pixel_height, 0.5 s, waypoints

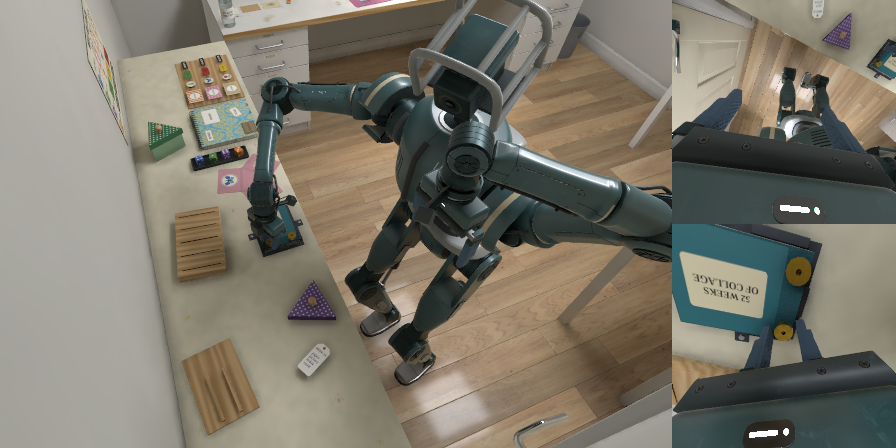R -176 1074 767, 0 100 0, 73 0 -68, 33. L 198 633 467, 0 100 0, -54 0 84, 110. Base. Camera 1114, 2 79 61, 100 -2 0

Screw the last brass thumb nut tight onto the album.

R269240040500507500467 L439235481 B500500500
